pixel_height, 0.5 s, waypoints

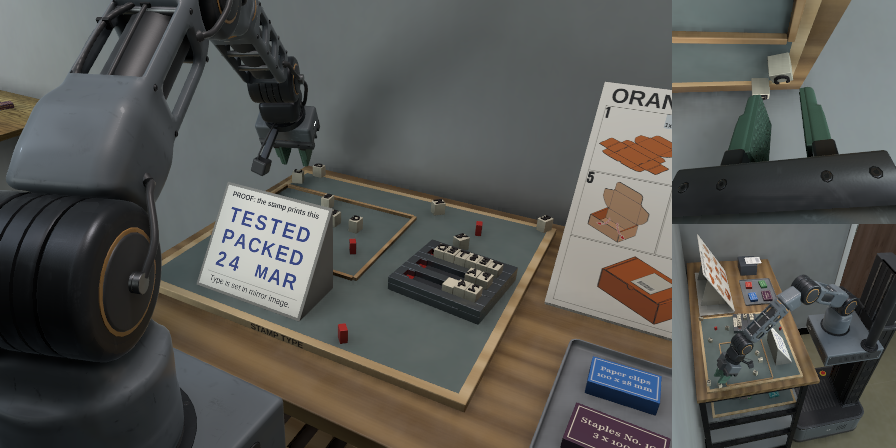R -72 397 1006, 12 85 51, -97 0 23, 29. Base. Camera 469, 0 47 88, 100 0 0

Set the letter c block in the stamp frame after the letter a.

R299163044499499501500 B500500500
